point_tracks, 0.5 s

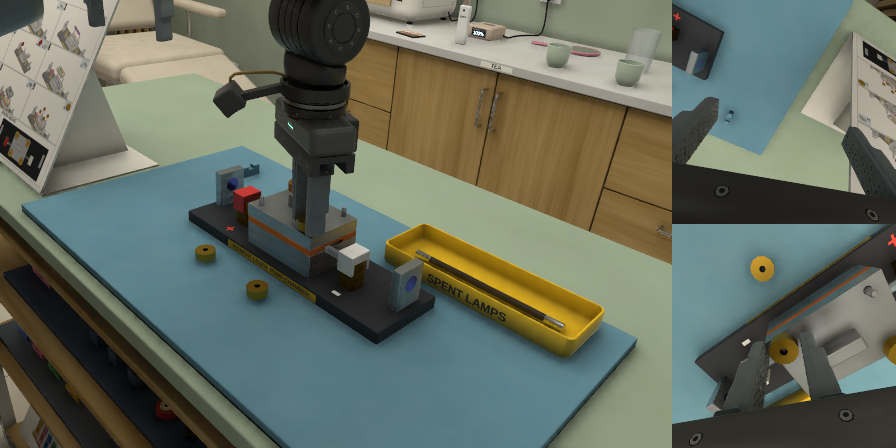R -30 -8 658, -7 88 48, -40 -46 79, 29. L -269 -261 778, -7 88 48, -87 -29 40, 110. Camera 1258, 7 -88 -48
0: (313.1, 110.3, 0.601)
1: (315.9, 226.0, 0.639)
2: (299.7, 205.7, 0.678)
10: (118.5, -80.3, 0.721)
11: (92.9, 15.4, 0.805)
12: (165.7, 30.6, 0.752)

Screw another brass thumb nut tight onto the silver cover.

0: (312.3, 110.3, 0.602)
1: (300.0, 222.8, 0.643)
2: (313.4, 208.8, 0.674)
10: (118.3, -80.4, 0.721)
11: (92.8, 15.4, 0.804)
12: (165.6, 30.5, 0.752)
